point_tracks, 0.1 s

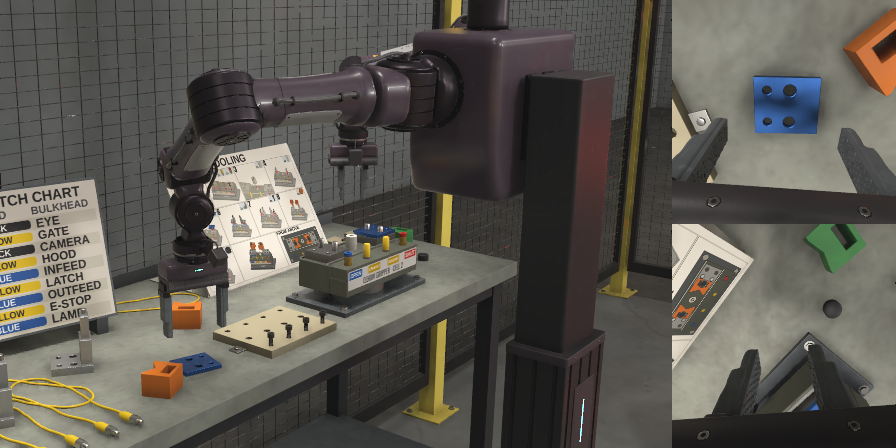R 38 -70 2219, -1 97 25, 99 -2 13, 38. L -246 176 1647, -1 97 25, -85 13 -51, 90. Base. Camera 657, 1 -97 -25
0: (352.0, 143.0, 2.188)
1: (338.9, 193.6, 2.215)
2: (363.4, 193.2, 2.222)
10: (192.1, 257.8, 1.616)
11: (164.6, 329.4, 1.619)
12: (222.8, 318.0, 1.675)
base: (0.000, 0.000, 0.000)

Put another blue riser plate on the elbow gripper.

0: (352.0, 142.9, 2.188)
1: (338.9, 193.5, 2.215)
2: (363.4, 193.1, 2.222)
10: (191.0, 266.5, 1.616)
11: (164.6, 339.0, 1.615)
12: (220.8, 325.7, 1.678)
